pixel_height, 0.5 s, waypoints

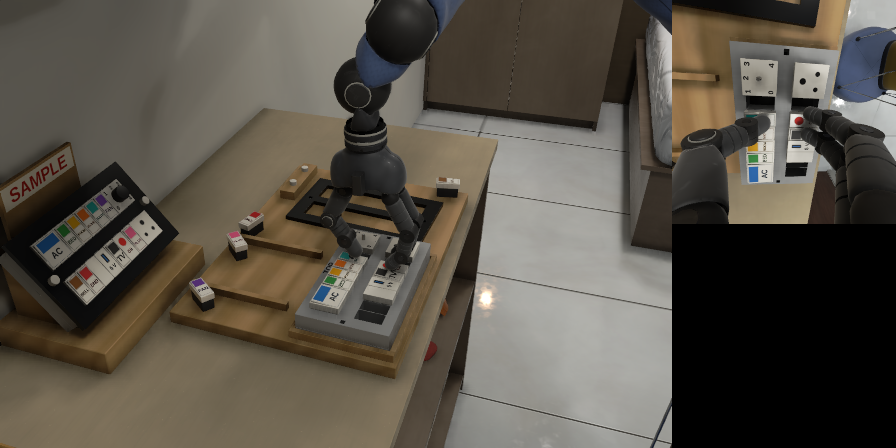R 51 602 871, 7 100 -2, 94 -7 -34, 41, tips 0 -29 173, 15 34 178, -15 34 178. Base. Camera 697, -1 54 84, 100 1 0

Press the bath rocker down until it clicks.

R374248098499500497516t500483506i500500500m500500500 B500500500
